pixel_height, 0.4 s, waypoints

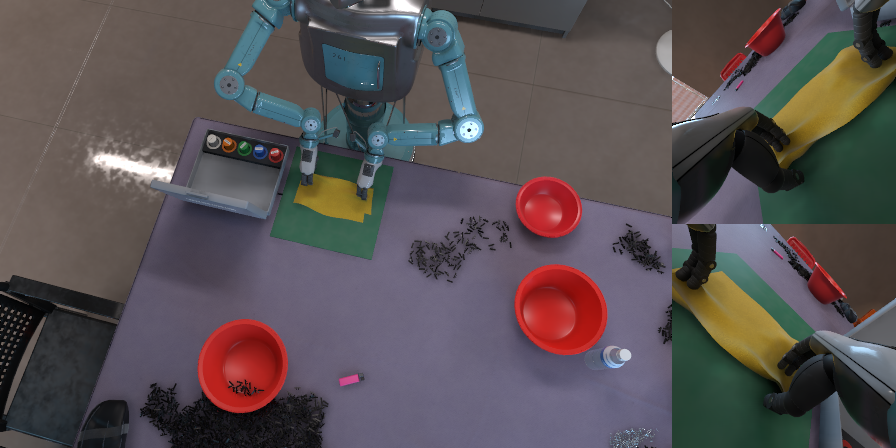R -172 1777 763, 0 100 -1, -27 -1 -96, 43, tips 15 18 124, 21 76 126, 4 75 125. L 13 1776 711, -1 100 -1, 27 1 96, 43, tips 15 -18 124, 21 -76 125, 4 -75 125. Base. Camera 1800, -5 95 31, 100 5 0

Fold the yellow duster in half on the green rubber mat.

R312167039500500500501t500499500i500500500m500501500 L365179040500500499502t500501500i500499500m500499500 B500500500
